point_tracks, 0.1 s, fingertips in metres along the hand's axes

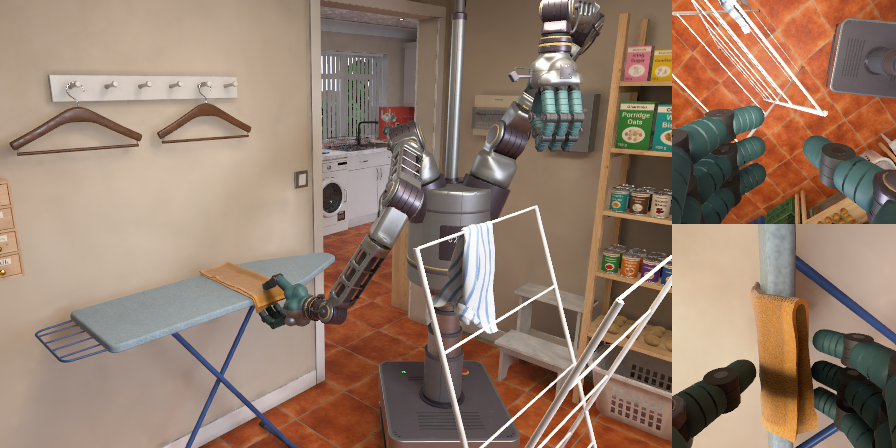R -253 284 2000, -70 -4 72, 11 98 15, 61, tips 0 -46 232, 37 43 235, 0 43 234, -37 43 235. L 592 -233 1467, 0 98 21, -9 -21 97, 42, tips 0 37 232, 37 -34 234, 0 -34 235, -37 -34 235. Camera 1646, -1 -97 -25
0: (288.6, 301.9, 1.915)
1: (267.3, 287.1, 1.994)
2: (269.9, 307.5, 2.006)
3 thumb: (0.000, -0.046, 0.232)
4 index: (0.037, 0.043, 0.235)
5 middle: (0.000, 0.043, 0.234)
6 ring: (-0.037, 0.043, 0.235)
10: (549.9, 95.6, 1.441)
11: (541.2, 139.1, 1.497)
12: (551.8, 140.3, 1.436)
13 thumb: (0.000, 0.037, 0.232)
14 index: (0.037, -0.034, 0.234)
15 middle: (0.000, -0.034, 0.235)
16 ring: (-0.037, -0.034, 0.235)

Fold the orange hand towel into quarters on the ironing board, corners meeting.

0: (288.5, 301.1, 1.914)
1: (267.4, 287.6, 1.994)
2: (269.7, 305.6, 2.005)
3 thumb: (0.000, -0.041, 0.232)
4 index: (0.037, 0.038, 0.235)
5 middle: (0.000, 0.038, 0.234)
6 ring: (-0.037, 0.038, 0.235)
10: (549.9, 95.6, 1.441)
11: (541.1, 139.1, 1.497)
12: (551.9, 140.3, 1.436)
15 middle: (0.000, -0.035, 0.235)
